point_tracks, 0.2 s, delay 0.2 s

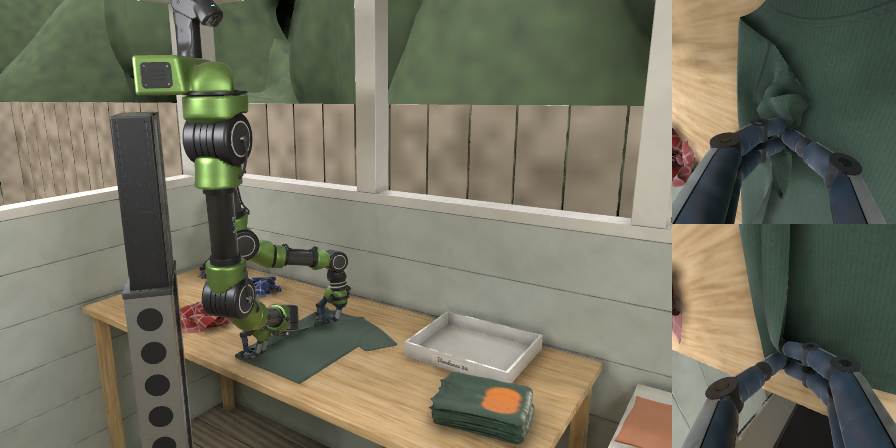R -282 408 1790, -39 77 51, 70 61 -38, 0, tips 0 -7 144, 12 8 146, -12 7 146. L -42 342 2022, -39 77 51, 69 61 -38, 0, tips 0 6 145, 12 -6 146, -12 -6 146. Base. Camera 1659, -2 -97 -25
0: (259.0, 324.8, 1.729)
1: (245.2, 347.8, 1.794)
2: (249.1, 352.1, 1.786)
3: (0.000, -0.007, 0.144)
4: (0.012, 0.008, 0.146)
5: (-0.012, 0.007, 0.146)
10: (336.4, 294.0, 1.960)
11: (325.4, 319.1, 2.018)
12: (321.6, 315.3, 2.025)
13: (0.000, 0.006, 0.145)
14: (0.012, -0.006, 0.146)
15: (-0.012, -0.006, 0.146)
base: (0.000, 0.000, 0.000)

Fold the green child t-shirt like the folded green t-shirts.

0: (255.6, 321.4, 1.734)
1: (241.7, 344.8, 1.801)
2: (252.9, 354.8, 1.777)
3: (0.000, -0.026, 0.146)
4: (0.012, 0.025, 0.147)
5: (-0.012, 0.024, 0.147)
10: (333.4, 291.0, 1.966)
11: (329.3, 321.3, 2.009)
12: (318.5, 312.8, 2.033)
13: (0.000, 0.025, 0.145)
14: (0.012, -0.025, 0.147)
15: (-0.012, -0.024, 0.146)
